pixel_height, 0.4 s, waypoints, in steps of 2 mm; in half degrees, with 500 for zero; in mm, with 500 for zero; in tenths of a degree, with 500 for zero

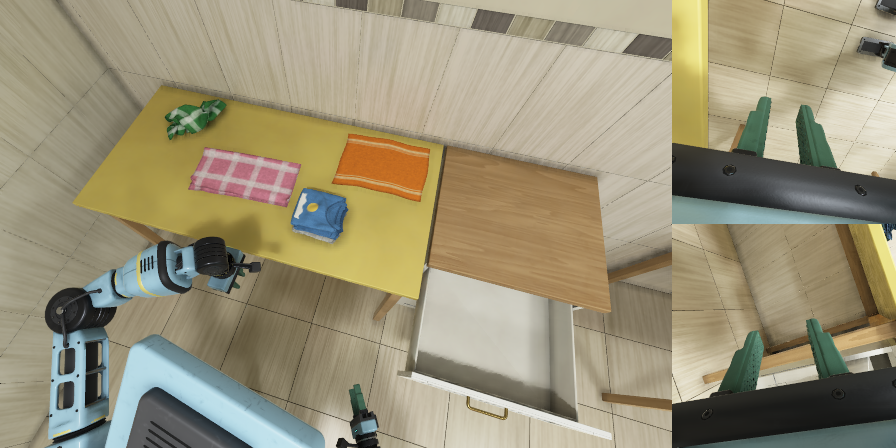R 56 1118 -74, -21 26 94, 23 -92 31, 44. L -293 864 229, 0 100 0, -27 0 -96, 26. Base. Camera 1787, 0 90 43, 100 1 0

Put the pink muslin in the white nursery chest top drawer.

R340366339486499552500 B500500500
